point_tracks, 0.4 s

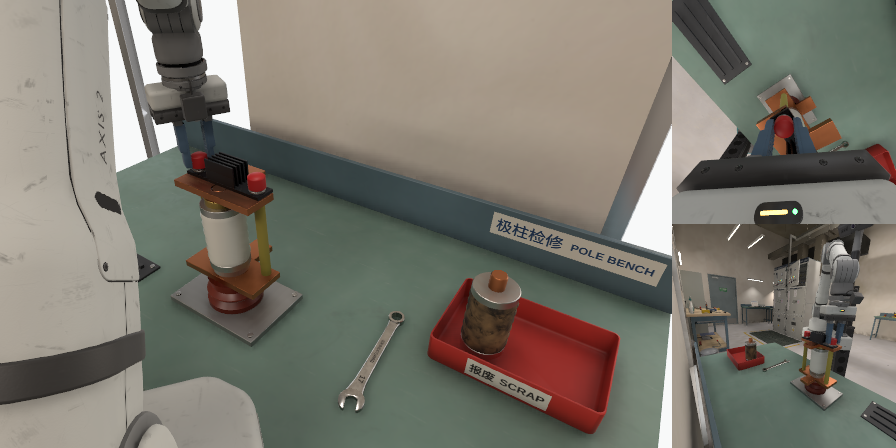R -223 -109 744, 0 83 56, 88 -27 39, 26. Base. Camera 594, 0 -83 -56
0: (184.2, 82.2, 0.676)
1: (183.4, 159.1, 0.735)
2: (211.8, 153.1, 0.753)
base: (0.000, 0.000, 0.000)

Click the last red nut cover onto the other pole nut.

0: (185.0, 85.5, 0.680)
1: (192.0, 160.3, 0.743)
2: (204.6, 157.7, 0.751)
